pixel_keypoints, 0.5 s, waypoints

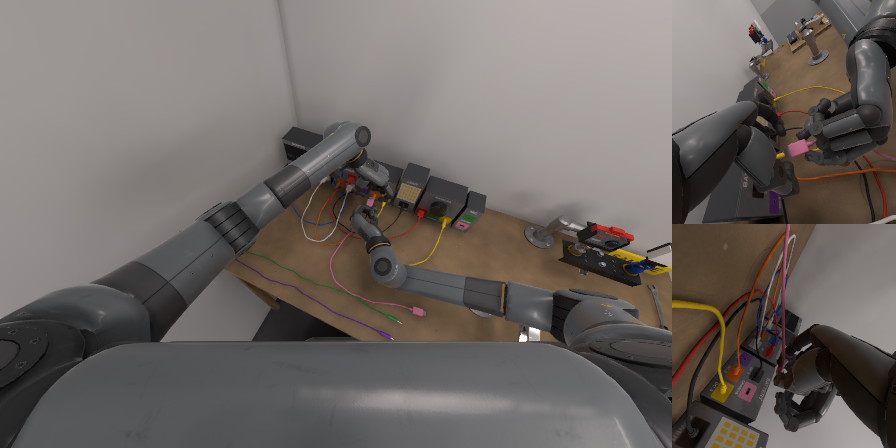R 107 -48 695, 40 -70 60, -91 -36 19, 0, tips 17 38 124, 25 67 124, 6 35 76, -12 33 68. L 116 -84 708, 3 55 83, -98 -15 14, 25, tips 17 -17 107, 26 -72 109, 6 -44 68, -13 -42 60. Base. Head 0 58. Camera 1486, 0 -53 -85

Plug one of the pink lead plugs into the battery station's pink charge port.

R522508504538472511532469512t503515495i499488497m500501500r500500499 L504375497496425494513423501t500500500i501497500m500500506r500501506 B500500500
